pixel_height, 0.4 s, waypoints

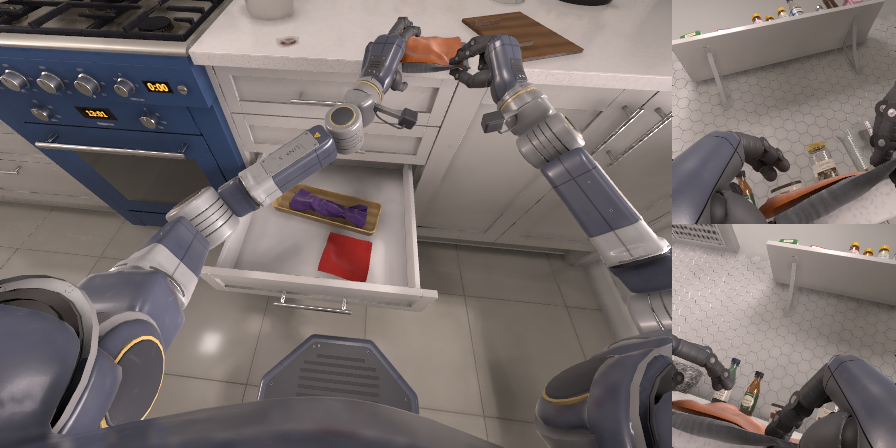R 243 256 547, -45 40 80, 3 -88 46, 2, tips 13 34 125, 21 49 125, 9 52 127, -10 40 59, -21 40 53. L 152 268 584, 58 37 73, -4 91 -42, 79, tips 15 0 124, 24 -94 126, 7 -94 125, -10 -41 66, -22 -39 59. Base. Head 6 57. Camera 703, 0 84 54, 100 0 0

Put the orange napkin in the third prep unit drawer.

R460065445499497500498t504524491i499488495m495485492r499501498l500501499 L409059435499500500501t500500500i500501500m500500500r500500500l500500500 B500500500
